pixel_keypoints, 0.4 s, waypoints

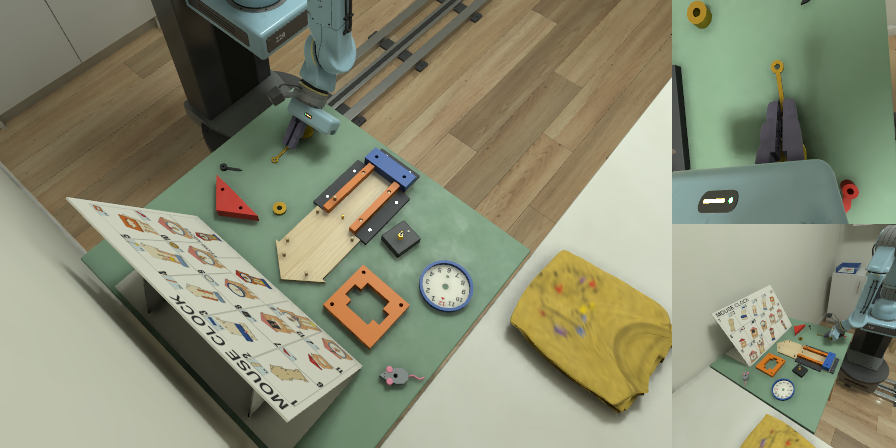R -95 -173 1029, -44 82 37, -79 -55 28, 4. Base. Camera 1610, 1 -46 -89

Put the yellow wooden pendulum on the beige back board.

R488285456465372459458366457 B500500500
